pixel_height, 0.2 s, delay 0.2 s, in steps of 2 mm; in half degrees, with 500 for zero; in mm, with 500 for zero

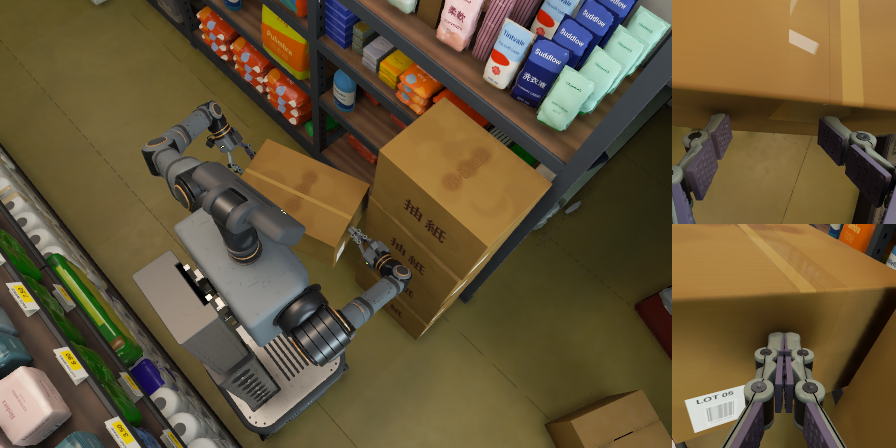R 79 1550 660, -59 24 77, 77 -11 62, 0. L -281 1554 900, 48 75 -46, -38 -30 -88, 84. Camera 2277, 1 91 41, 100 -1 0

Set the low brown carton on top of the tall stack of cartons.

R349222388502500502500 L249162385498502496496
